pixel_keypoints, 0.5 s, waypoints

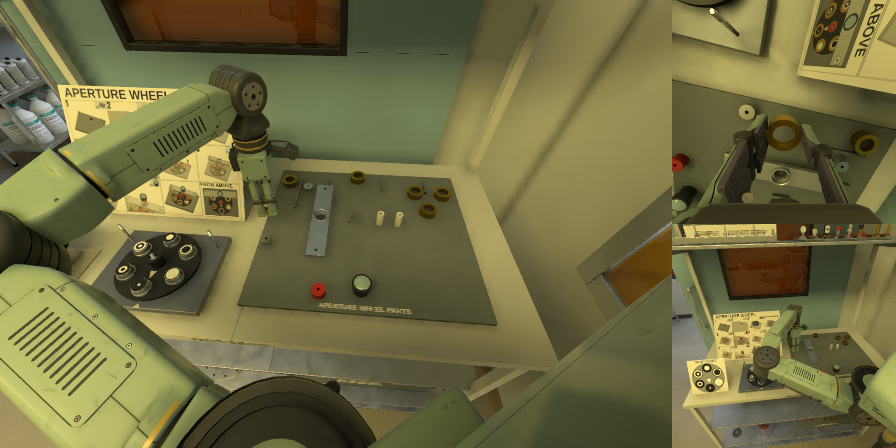R -159 -52 625, 0 67 74, -14 -73 66, 41. Base. Camera 1310, 0 -67 -74

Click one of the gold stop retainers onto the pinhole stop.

R313445274336533308354504307 B500500500
